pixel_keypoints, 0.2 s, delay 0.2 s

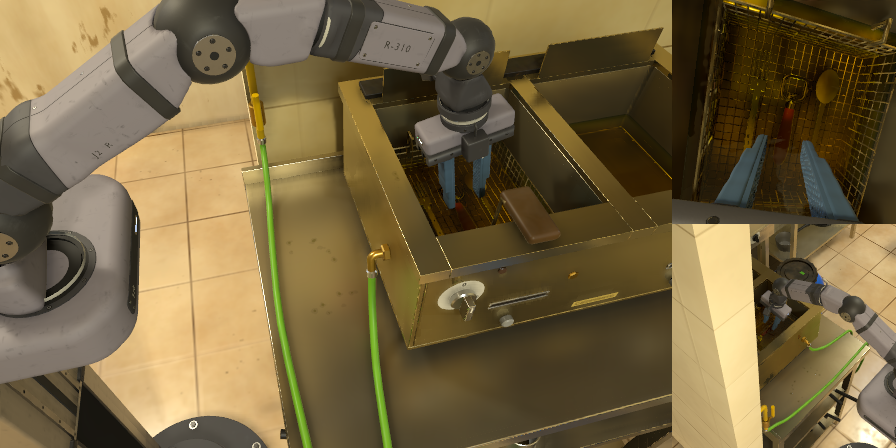R 208 -50 814, 20 58 79, 94 -35 2, 40. Camera 774, -2 -66 -75

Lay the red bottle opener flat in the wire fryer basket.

R617304396579416399637393414
